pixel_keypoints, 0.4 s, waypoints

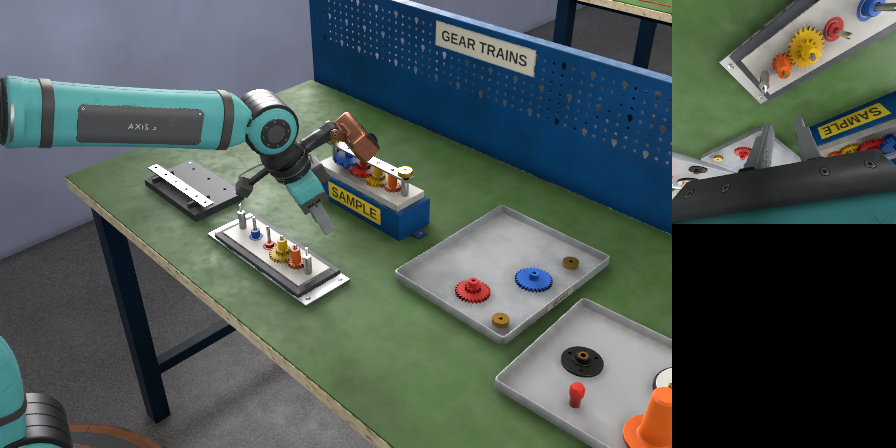R -23 -5 1294, 38 67 64, -39 -51 77, 29. Camera 834, -5 -83 -56

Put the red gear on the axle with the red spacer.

R560438466590529463580504465
